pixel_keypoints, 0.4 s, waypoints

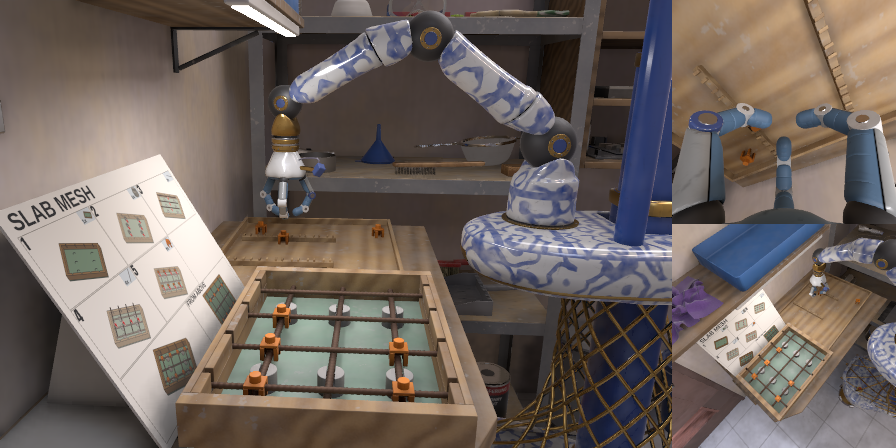R -112 -17 1196, -1 97 26, -89 11 -45, 30, tips 0 -23 133, 20 11 132, -20 11 132. Base. Camera 390, 1 -96 -26

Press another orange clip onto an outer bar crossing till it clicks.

R445423560457494559436498558t500500500i500500500m500500500 B500500500
